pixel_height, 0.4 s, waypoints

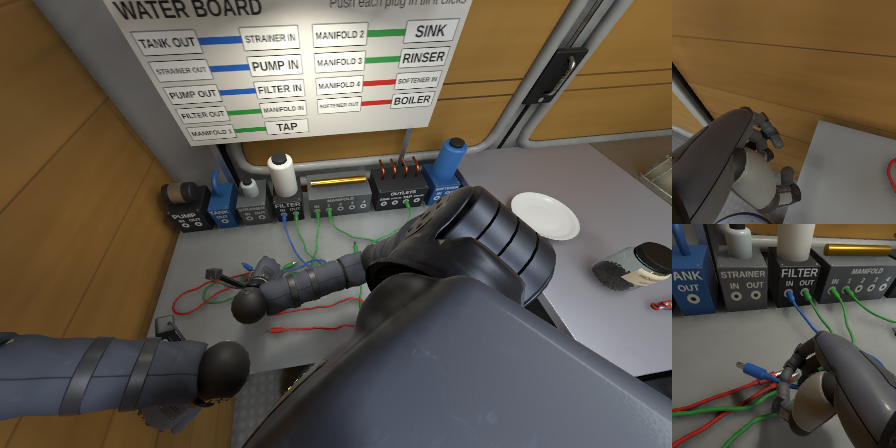R -238 645 277, -45 87 21, 42 0 91, 0, tips 18 37 107, 19 52 108, 7 45 63, -10 43 56, -22 42 51. L -311 540 10, -38 87 33, 65 0 76, 14, tips 18 -26 106, 17 -67 107, 6 -44 75, -10 -40 66, -21 -39 60. Base. Head -49 54. Camera 702, 0 81 58, 100 0 0

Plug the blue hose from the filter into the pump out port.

R252265048500540499500t501510495i502491494m500500501r500500500l501499500 L178378162t500500500i500500500m500500500r500500500l500500500
